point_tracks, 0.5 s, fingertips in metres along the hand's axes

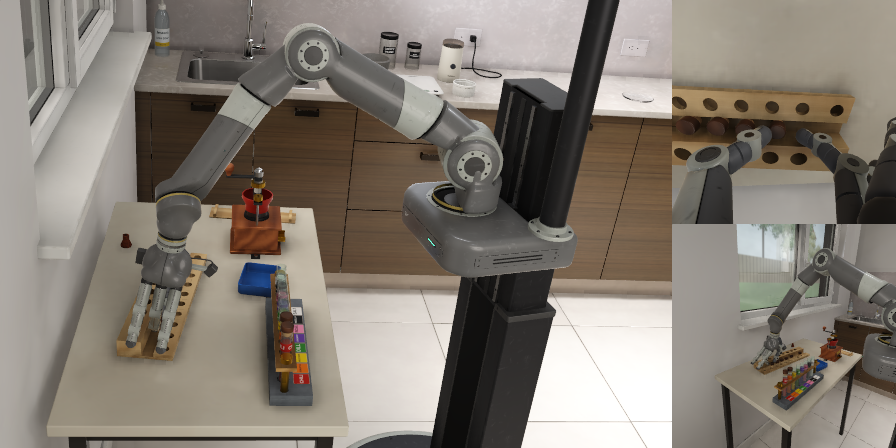R -380 196 1770, -24 86 45, -3 45 -89, 31, tips 0 -29 176, 30 125 157, 0 26 179, -30 123 159. Base. Camera 1059, 9 -89 -45
0: (165.8, 267.5, 1.717)
1: (160.3, 308.0, 1.793)
2: (155.1, 321.2, 1.747)
3 thumb: (0.000, -0.029, 0.176)
4 index: (0.030, 0.125, 0.157)
5 middle: (0.000, 0.026, 0.179)
6 ring: (-0.030, 0.123, 0.159)
base: (0.000, 0.000, 0.000)

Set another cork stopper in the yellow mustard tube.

0: (164.0, 271.4, 1.699)
1: (158.5, 312.1, 1.776)
2: (153.2, 325.6, 1.730)
3 thumb: (0.000, -0.028, 0.176)
6 ring: (-0.030, 0.125, 0.157)
